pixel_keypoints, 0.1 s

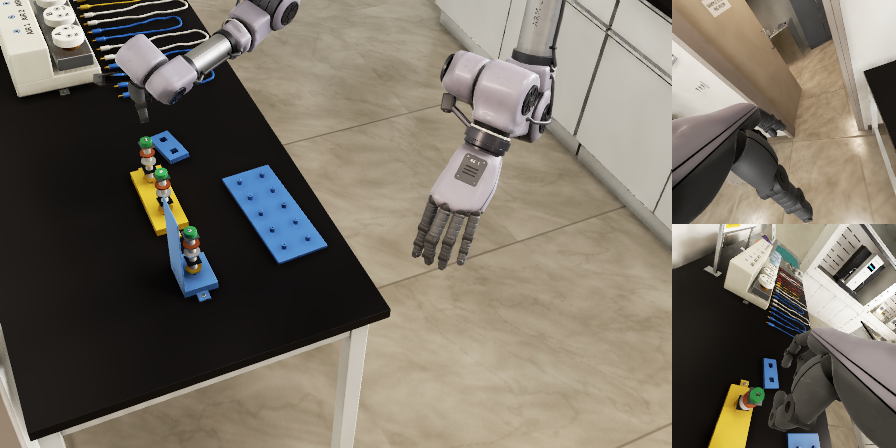R -398 -234 1741, -6 71 70, -15 -70 70, 20, tips 15 22 108, 23 71 110, 5 44 74, -11 40 66, -27 38 59. L 158 9 1236, -5 71 70, 55 -57 62, 96, tips 15 12 123, 26 -105 124, 5 -106 125, -16 -106 122, -40 -102 103. Base. Camera 1285, 5 -71 -70

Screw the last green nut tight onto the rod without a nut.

done
